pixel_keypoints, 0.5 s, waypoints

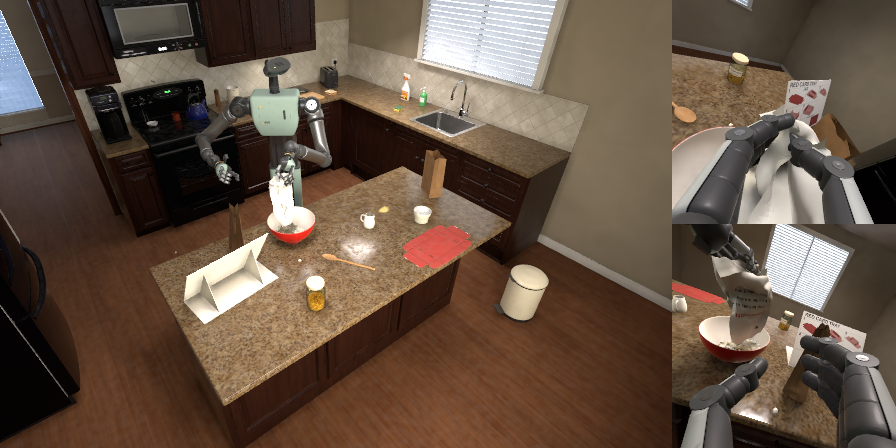R -588 -258 2214, 65 53 -55, -66 3 -75, 36, tips 0 -27 145, 23 26 146, 0 26 147, -23 26 147. L -281 -234 2063, -12 84 -52, -91 -30 -28, 0, tips 0 5 143, 23 2 146, 0 -13 150, -23 -28 145. Base. Camera 2303, 0 -81 -59

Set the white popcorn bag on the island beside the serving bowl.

R387417500t500500500i500500500m500500500r500500500 L451407500t500488494i500506497m500520492r500499501 B500500500
